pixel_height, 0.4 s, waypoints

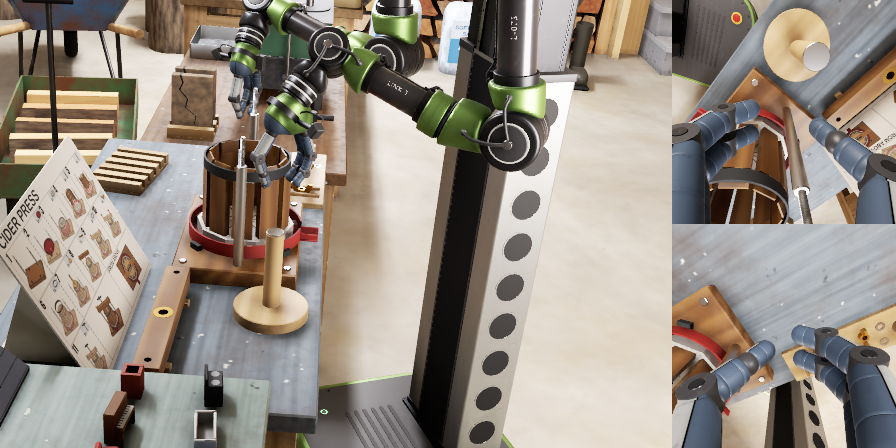R -150 703 1955, 0 100 0, 38 0 93, 14, tips 0 -16 145, 12 15 147, -12 15 147. L -44 657 1494, -6 100 -3, -80 -7 -60, 41, tips 0 30 145, 12 -28 147, -12 -29 146. Base. Camera 905, 4 44 90, 100 -8 0

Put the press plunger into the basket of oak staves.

R242109202500500500499t500500500i500500500m500500500 L274219194504474493501t500500500i500500500m500500500 B500500500
